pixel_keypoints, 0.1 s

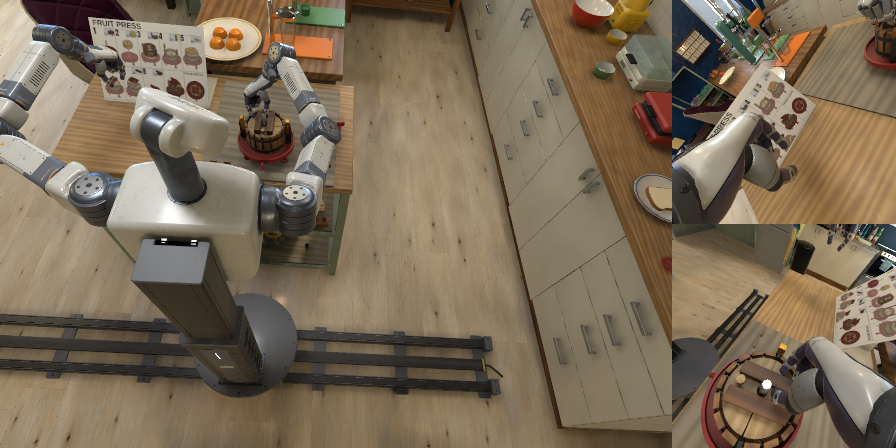R -273 -389 1370, 3 75 66, -100 -1 7, 12, tips 15 27 124, 16 67 126, 6 42 72, -10 40 65, -21 39 58. L -721 -474 1270, -8 51 86, -51 72 -47, 16, tips 15 -25 124, 15 -69 126, 6 -44 74, -10 -40 66, -21 -39 59. Base. Camera 2023, 8 -51 -86

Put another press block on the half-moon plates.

R417277486426328486420328486t500500500i500499500m500500501r500500501l500500501 L265235500278287502284280498t499501500i500500500m500500500r500500500l500500500 B500500500
